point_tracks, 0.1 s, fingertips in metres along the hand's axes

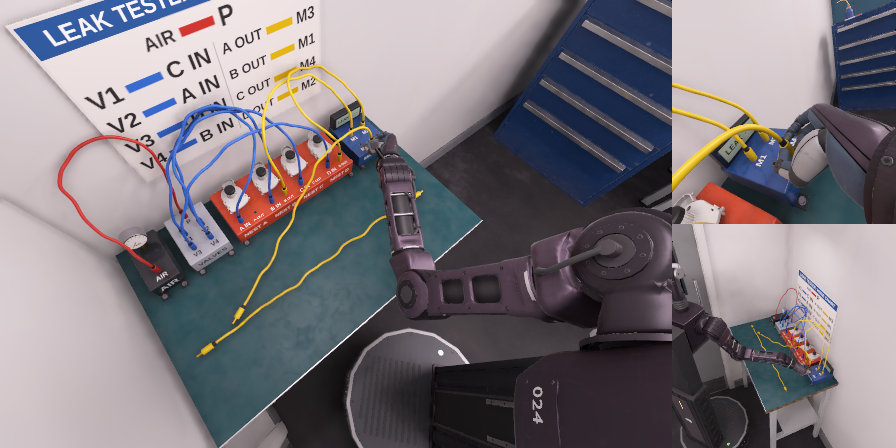R 90 -227 837, -62 -34 71, 72 -60 34, 0, tips 12 31 88, 15 49 91, 6 36 55, -8 33 50, -17 31 46. Base. Camera 1525, 4 -45 -89
0: (402.0, 146.6, 0.751)
1: (365.4, 141.2, 0.833)
2: (370.5, 137.4, 0.840)
3 thumb: (0.012, 0.031, 0.088)
4 index: (0.015, 0.049, 0.091)
5 middle: (0.006, 0.036, 0.055)
6 ring: (-0.008, 0.033, 0.050)
7 little: (-0.017, 0.031, 0.046)
base: (0.000, 0.000, 0.000)

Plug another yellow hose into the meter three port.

0: (397.8, 144.1, 0.759)
1: (361.2, 138.8, 0.838)
2: (366.2, 135.3, 0.846)
3 thumb: (0.017, 0.048, 0.077)
4 index: (0.020, 0.030, 0.077)
5 middle: (0.006, 0.036, 0.056)
7 little: (-0.017, 0.031, 0.047)
